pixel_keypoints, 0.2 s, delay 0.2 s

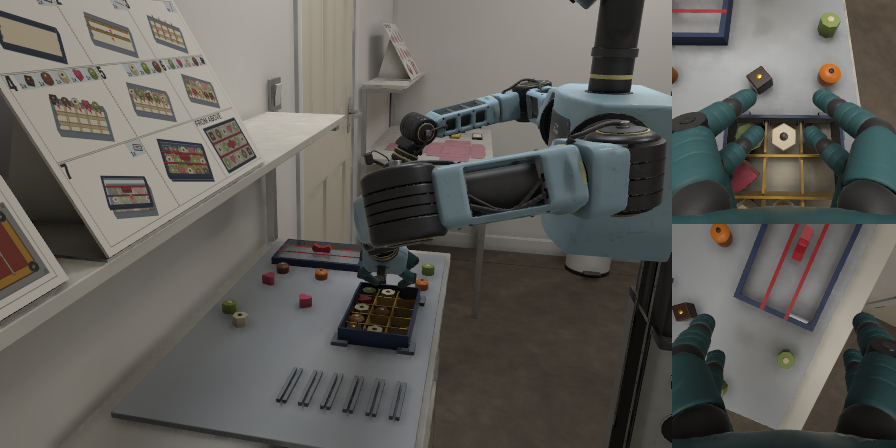R 97 -24 1392, -42 88 21, -20 -31 93, 112, tips 19 -66 131, 19 66 131, -19 66 131, -19 -66 131. L 109 102 1190, 17 43 89, 97 8 -22, 46, tips 19 32 131, 19 -31 131, -19 -27 130, -19 27 130. Base. Camera 1364, 1 -95 -32

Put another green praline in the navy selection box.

R562416500t500500500i500500500m500500500r500500500 L564517533582552533548550530t500500500i500499501m500495501r500505501 B500500500
